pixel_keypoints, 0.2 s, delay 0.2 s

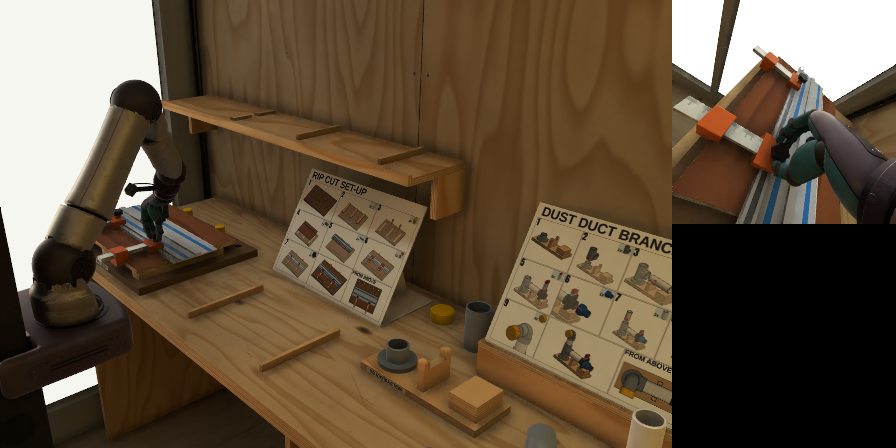R -501 27 1855, 0 93 37, -63 -28 72, 25, tips 14 25 124, 24 66 125, 6 65 125, -10 40 65, -21 39 59. Base. Camera 811, -1 -93 -37

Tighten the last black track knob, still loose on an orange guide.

R314452500318517501320511499t503504500i499497499m500498500r500501497l500501497 B500500500
